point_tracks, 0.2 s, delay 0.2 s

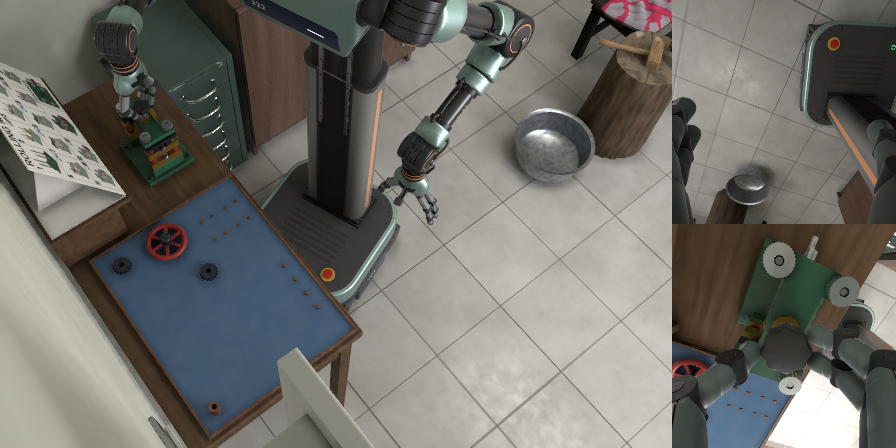R -464 -279 1749, -2 46 89, 43 -80 42, 35, tips 0 -26 145, 12 25 147, -12 25 147. L 177 -53 1846, -2 46 89, -85 -48 23, 126, tips 0 75 145, 12 -74 147, -12 -74 147. Base. Camera 2446, 2 -46 -89
0: (127.7, 73.0, 1.643)
1: (133.0, 113.7, 1.738)
2: (145.4, 96.9, 1.761)
3: (0.000, -0.026, 0.145)
4: (0.012, 0.025, 0.147)
5: (-0.012, 0.025, 0.147)
10: (411.2, 177.2, 1.740)
11: (380.7, 188.2, 1.863)
12: (431.4, 215.8, 1.830)
13: (0.000, 0.075, 0.145)
14: (0.012, -0.074, 0.147)
15: (-0.012, -0.074, 0.147)
base: (0.000, 0.000, 0.000)

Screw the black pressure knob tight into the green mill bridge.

0: (128.0, 73.3, 1.643)
1: (136.1, 111.0, 1.742)
2: (142.8, 100.1, 1.757)
3: (0.000, -0.010, 0.141)
4: (0.012, 0.012, 0.143)
5: (-0.012, 0.013, 0.143)
10: (411.2, 177.2, 1.740)
11: (380.6, 188.2, 1.863)
12: (431.4, 215.8, 1.830)
